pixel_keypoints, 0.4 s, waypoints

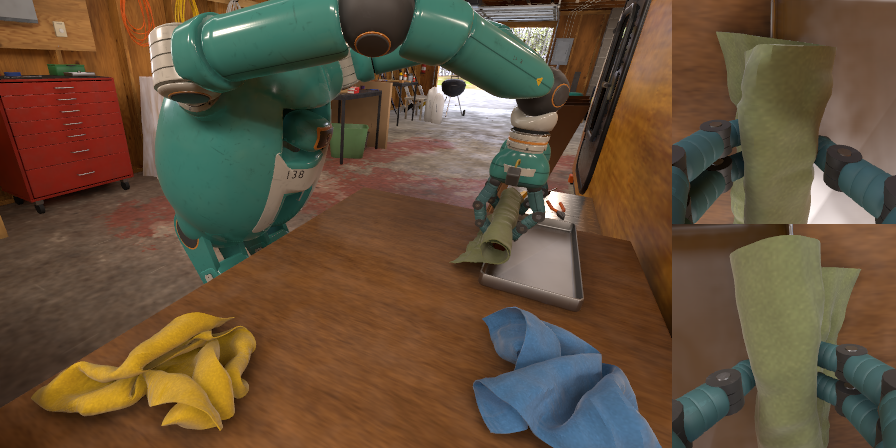R 301 9 656, -7 90 42, -87 -27 42, 28, tips 0 -23 145, 12 21 146, -12 22 147. L 369 -40 763, -5 91 41, 87 25 -43, 28, tips 0 23 145, 12 -22 147, -12 -22 146. Base. Camera 1138, 3 -91 -41

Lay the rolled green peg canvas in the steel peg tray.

R696420488686519493666512484t500516494i500487496m500487496 L698393490691480494674475486t500483494i500513496m500513496
